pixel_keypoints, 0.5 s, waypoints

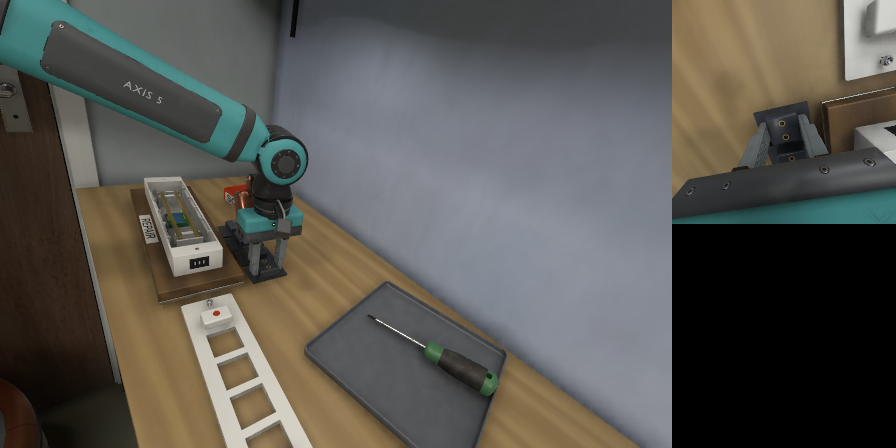R -138 81 600, -19 87 45, -80 13 -58, 40. Camera 389, 19 -87 -45

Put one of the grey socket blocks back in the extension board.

R436463482443543481418550486
